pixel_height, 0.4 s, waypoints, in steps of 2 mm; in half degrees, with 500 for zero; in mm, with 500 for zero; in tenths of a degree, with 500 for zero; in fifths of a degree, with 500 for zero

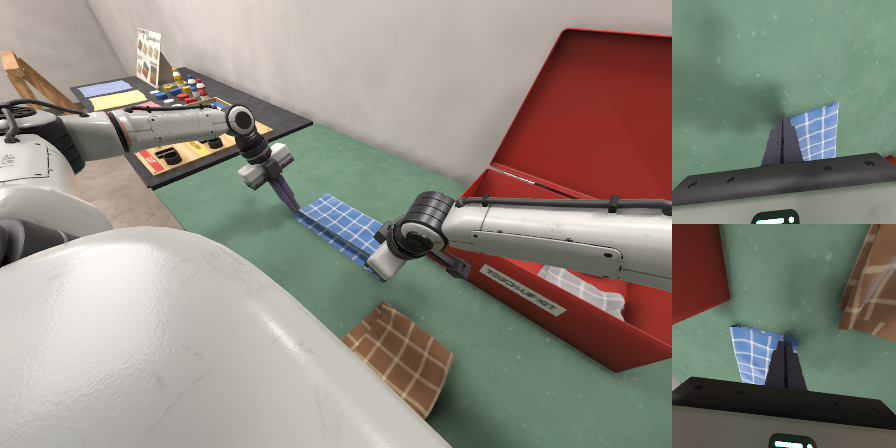R 100 452 317, -9 91 40, -69 23 -68, 2. L -121 451 509, 37 93 -3, 69 -25 68, 2. Base. Head 43 46. Camera 1279, 0 72 70, 100 0 0

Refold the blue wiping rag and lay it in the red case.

R378261414500500500518 L293205415500500500516 B500500500
